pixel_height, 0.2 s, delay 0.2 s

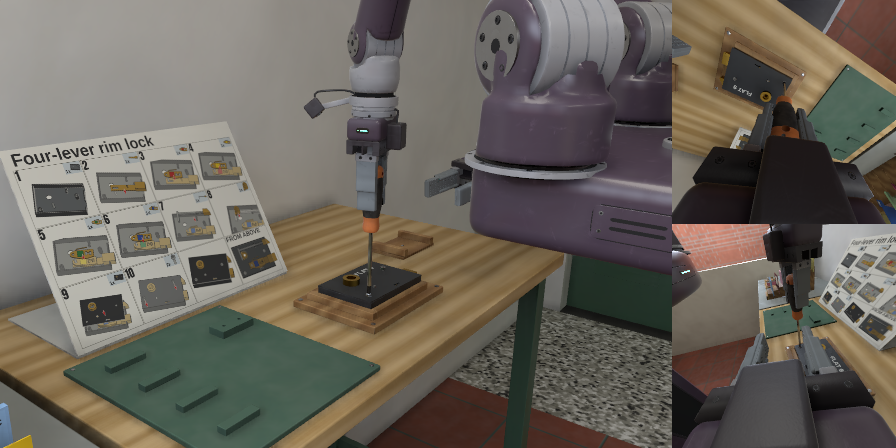R 179 245 1003, -73 11 -67, -68 -3 73, 50. L 56 241 933, 0 100 -1, -35 -1 -94, 32. Base. Camera 424, 0 29 96, 100 -1 0

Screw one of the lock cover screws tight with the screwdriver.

R445190179 L371194189500446501492 B500500500
